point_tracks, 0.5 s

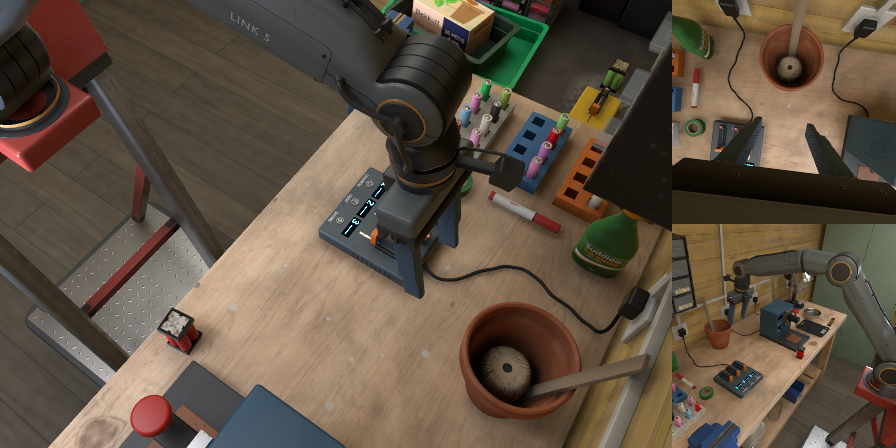R 120 48 717, 17 61 78, -57 70 -42, 75. Camera 877, -2 -53 -85
0: (426.4, 200.0, 0.624)
1: (449.2, 234.1, 0.738)
2: (411.2, 289.3, 0.697)

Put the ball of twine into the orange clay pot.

done
